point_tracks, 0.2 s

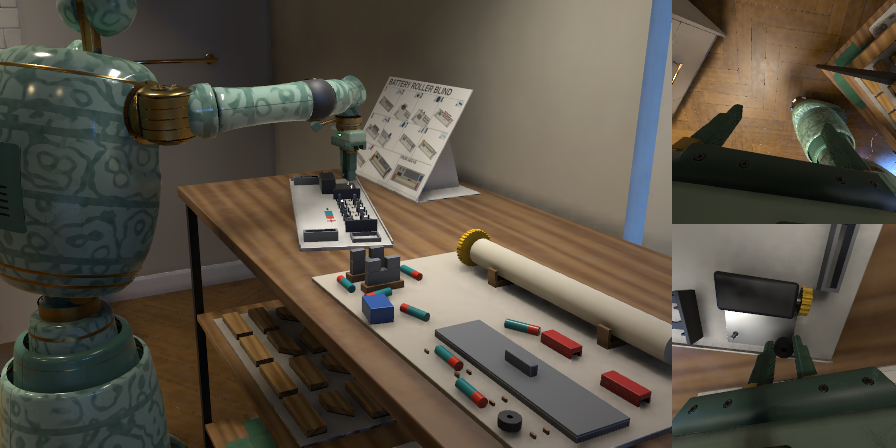R 33 -130 1769, 1 95 30, -45 -27 85, 25. L -679 -247 1871, 1 95 30, 81 17 -56, 110. Base. Camera 442, -1 -95 -30
0: (347.2, 127.8, 1.733)
1: (351.4, 175.2, 1.750)
2: (343.5, 171.7, 1.788)
10: (84.7, 89.9, 1.835)
11: (104.4, 136.1, 1.835)
12: (75.7, 131.7, 1.907)
base: (0.000, 0.000, 0.000)

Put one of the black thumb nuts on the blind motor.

0: (347.3, 128.8, 1.734)
1: (350.5, 175.7, 1.756)
2: (344.6, 173.1, 1.785)
10: (84.8, 89.9, 1.835)
11: (104.4, 136.1, 1.834)
12: (75.8, 131.7, 1.907)
